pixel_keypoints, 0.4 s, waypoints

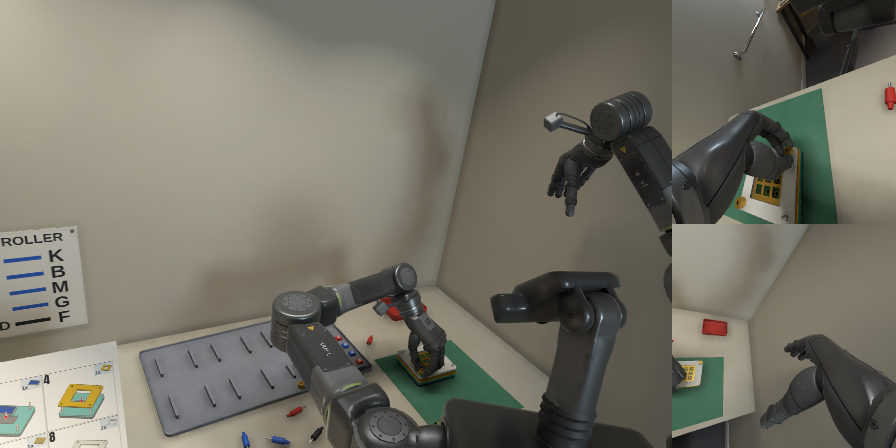R 465 -48 1008, -10 91 40, 14 -38 91, 96, tips 15 -12 123, 21 106 124, 4 106 125, -13 107 122, -28 104 102. L 204 344 1163, -8 92 38, -80 -29 53, 4, tips 15 -38 123, 25 -61 126, 6 -54 123, -10 -43 56, -22 -42 51. Base. Camera 1599, 10 -91 -39

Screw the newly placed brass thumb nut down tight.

R740379500731479500716450500 L592651499579709501590718498t500503500i501498500m500497500r500500500l500500500 B500500500
